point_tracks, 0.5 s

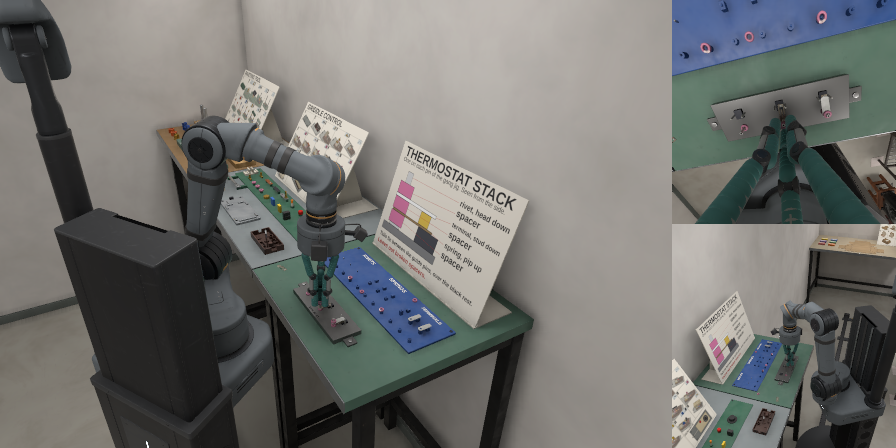R -36 170 1093, -3 89 46, 85 26 -46, 10. Base. Camera 713, -1 -88 -48
0: (319.8, 252.7, 1.038)
1: (313.7, 296.1, 1.100)
2: (324.6, 300.5, 1.087)
base: (0.000, 0.000, 0.000)

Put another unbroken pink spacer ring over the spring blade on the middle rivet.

0: (317.4, 253.7, 1.036)
1: (315.4, 297.3, 1.099)
2: (322.8, 300.1, 1.089)
